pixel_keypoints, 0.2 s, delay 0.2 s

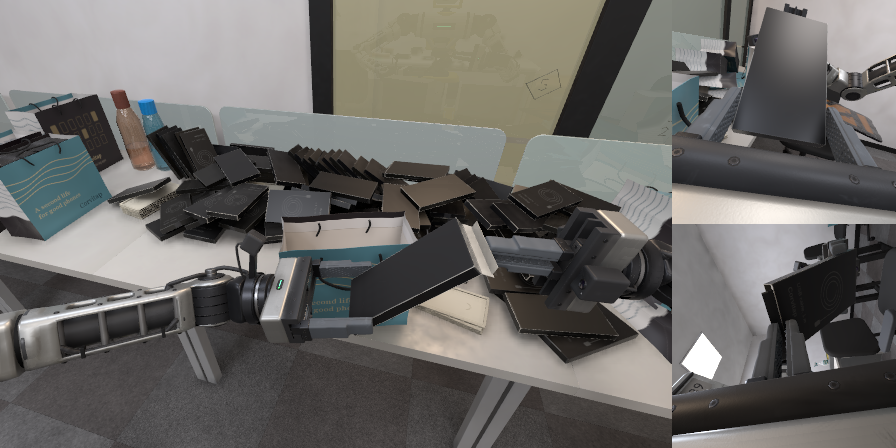R 176 31 359, -99 -12 3, -8 81 58, 7. L 35 92 419, 99 -6 -15, -9 58 -81, 86. Camera 526, 0 -82 -58

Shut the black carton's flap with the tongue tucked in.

R769538467656518489649551496 L438608500525652505527564496
